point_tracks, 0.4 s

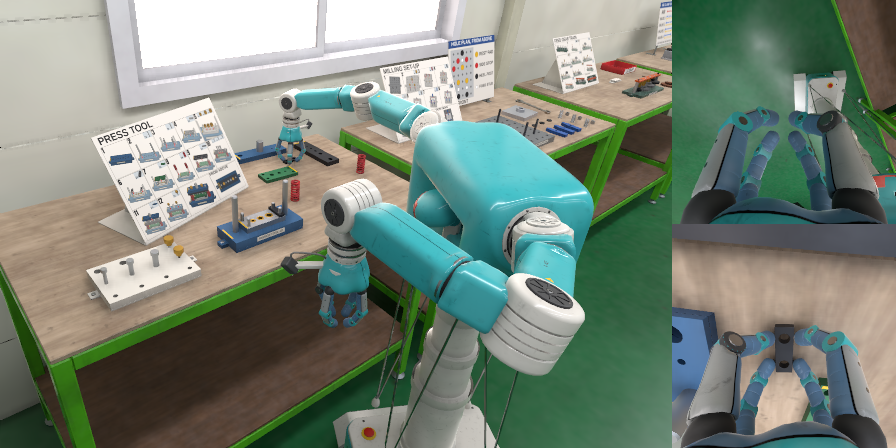R -165 -236 1854, -7 84 53, 2 53 -85, 31, tips 0 -21 124, 23 0 123, 0 23 123, -23 0 123. L 6 154 867, -8 85 53, -78 -38 49, 19, tips 0 16 123, 16 0 123, 0 -16 123, -16 0 123. Base. Camera 801, 7 -85 -53
0: (290.0, 125.8, 1.791)
1: (289.5, 154.4, 1.876)
2: (288.8, 160.4, 1.833)
3: (0.000, -0.021, 0.124)
4: (0.023, 0.000, 0.123)
5: (0.000, 0.023, 0.123)
6: (-0.023, 0.000, 0.123)
10: (345.0, 256.6, 0.804)
11: (329.7, 309.2, 0.877)
12: (347.8, 319.9, 0.858)
13: (0.000, 0.016, 0.123)
14: (0.016, 0.000, 0.123)
15: (0.000, -0.016, 0.123)
16: (-0.016, 0.000, 0.123)
base: (0.000, 0.000, 0.000)

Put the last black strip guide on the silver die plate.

0: (289.9, 126.6, 1.792)
1: (289.3, 156.1, 1.869)
2: (288.8, 160.0, 1.842)
3: (0.000, -0.016, 0.123)
4: (0.019, 0.000, 0.123)
5: (0.000, 0.019, 0.123)
6: (-0.019, 0.000, 0.123)
10: (344.8, 256.3, 0.804)
11: (329.6, 309.0, 0.877)
12: (347.5, 319.6, 0.858)
13: (0.000, 0.015, 0.123)
